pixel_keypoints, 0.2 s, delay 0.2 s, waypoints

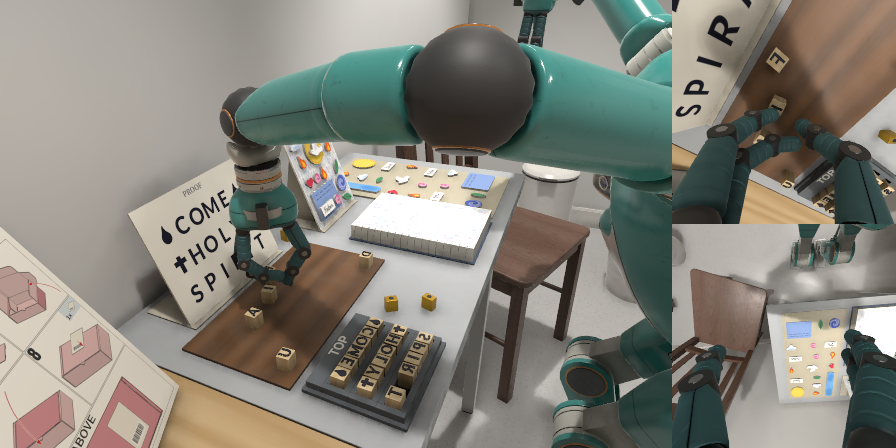R 390 -326 955, 4 88 47, -47 44 -77, 126, tips 0 -75 146, 12 74 147, -12 74 147. L -92 77 689, 5 88 48, 99 -10 8, 5, tips 0 21 146, 12 -14 147, -12 11 130. Base. Camera 1223, -4 -88 -47

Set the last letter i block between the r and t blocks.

R702158499698247499687266499 L421463509441572509420576508t500500500i500500500m500500500 B500500500
